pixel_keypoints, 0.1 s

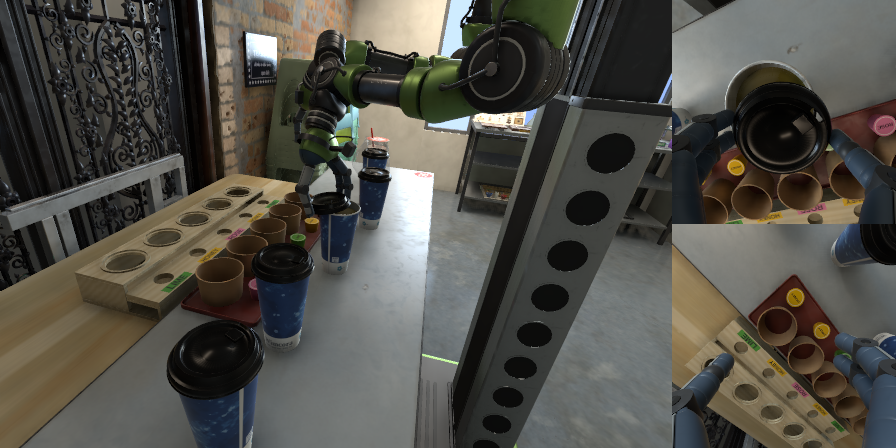R -73 -225 946, -7 90 43, 63 38 -68, 98, tips 0 -59 146, 12 57 147, -12 56 147. L -20 -48 729, 12 90 42, -65 39 -65, 88, tips 0 52 145, 12 -54 147, -12 -53 147. Base. Camera 438, 7 -90 -43

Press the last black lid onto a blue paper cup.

R474308500462370497484383503t500500500i500500500m500500500 L486376496476471503505450491t500464494i500532497m500532497 B500500500
